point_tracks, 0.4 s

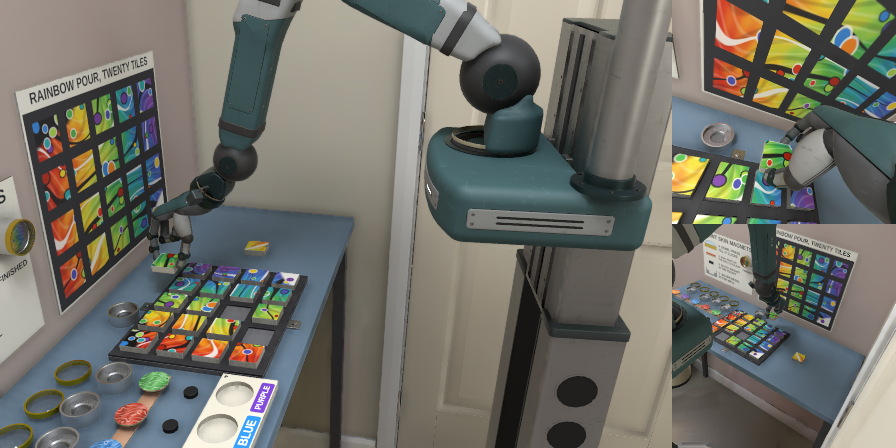R -311 63 1094, -16 96 21, -87 -24 44, 27, tips 15 18 124, 15 76 125, 7 44 63. Base. Camera 593, 2 -91 -41
0: (173.9, 193.7, 1.069)
1: (176.7, 260.2, 1.084)
2: (158.0, 253.5, 1.105)
3: (0.015, 0.018, 0.124)
4: (0.015, 0.076, 0.125)
5: (0.007, 0.044, 0.063)
base: (0.000, 0.000, 0.000)

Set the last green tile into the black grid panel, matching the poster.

0: (222.7, 210.0, 1.019)
1: (222.5, 278.0, 1.039)
2: (207.4, 273.4, 1.050)
3: (0.015, 0.028, 0.123)
4: (0.016, 0.066, 0.124)
5: (0.007, 0.044, 0.064)
